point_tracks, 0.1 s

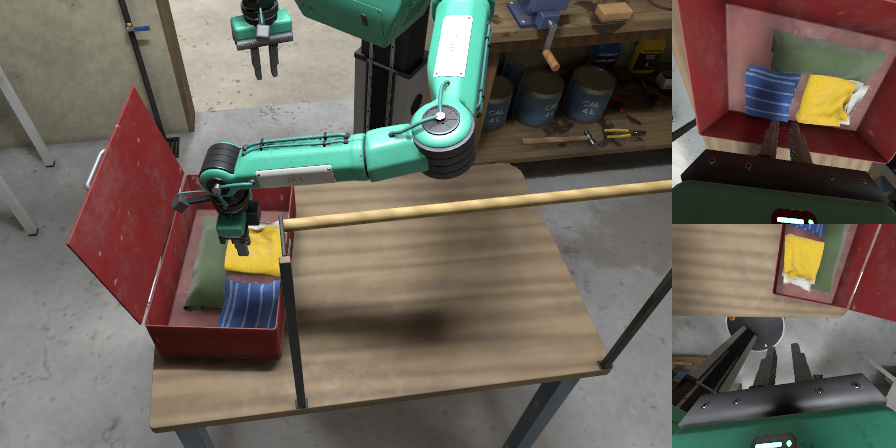R -144 -314 1206, -1 64 77, -95 24 -21, 22. L -182 42 1158, 5 65 76, 4 -76 65, 16. Base. Camera 1091, 0 -64 -77
0: (259.8, 16.9, 1.114)
1: (275.0, 68.2, 1.210)
2: (255.2, 72.1, 1.201)
10: (231.8, 203.5, 1.067)
11: (244.1, 237.2, 1.170)
12: (241.6, 251.6, 1.146)
base: (0.000, 0.000, 0.000)

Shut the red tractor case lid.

0: (245.3, 14.2, 1.101)
1: (261.9, 66.4, 1.197)
2: (241.6, 69.9, 1.189)
10: (244.6, 195.3, 1.063)
11: (254.5, 229.8, 1.166)
12: (252.4, 244.2, 1.143)
